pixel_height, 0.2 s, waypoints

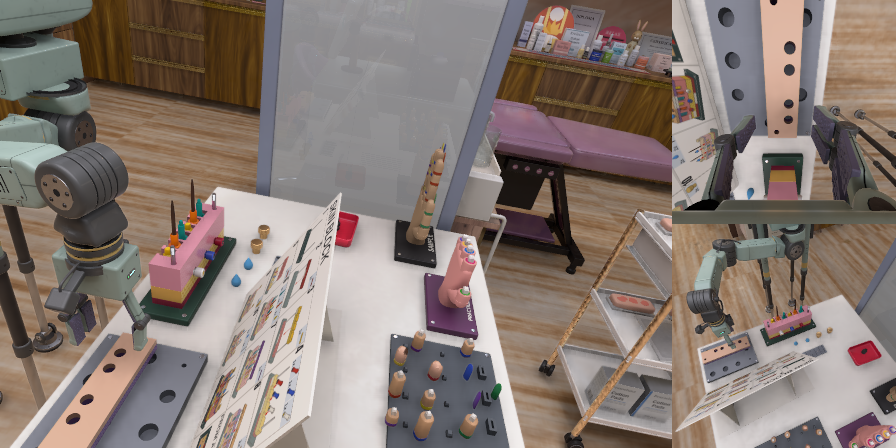R -248 511 449, -1 100 1, -99 -1 14, 72. Camera 622, 8 53 84, 99 -14 0

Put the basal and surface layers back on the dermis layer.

R101365079499500500500
